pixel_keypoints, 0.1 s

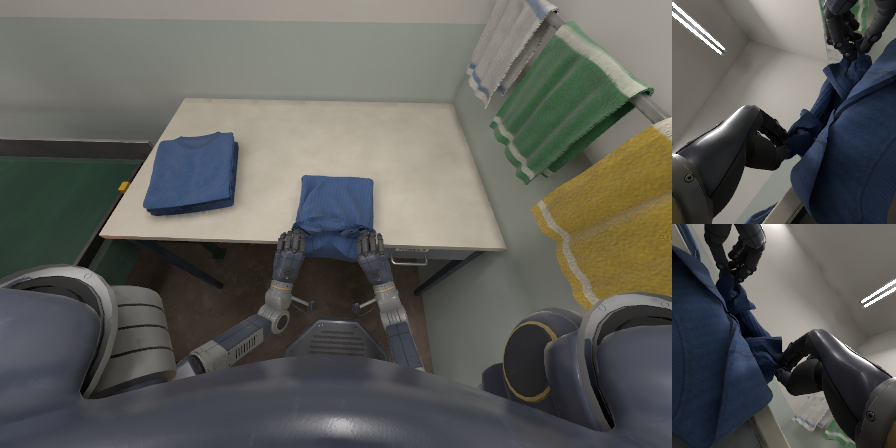R 92 43 674, 3 -77 64, -53 -55 -64, 0, tips 16 44 122, 22 59 126, 4 58 125, -13 52 122, -28 54 109. L -113 38 678, 2 -76 65, -38 60 71, 0, tips 15 -46 122, 20 -59 126, 4 -56 125, -13 -50 122, -28 -53 109. Base. Head 3 60. Camera 1448, 0 -50 -87

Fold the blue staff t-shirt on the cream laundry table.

R531579518531523499528519497t502521489i498483493m501491496r500499500l500500500 L456575519461520499463515497t504479489i500519493m501508496r500500500l500500500 B500500500
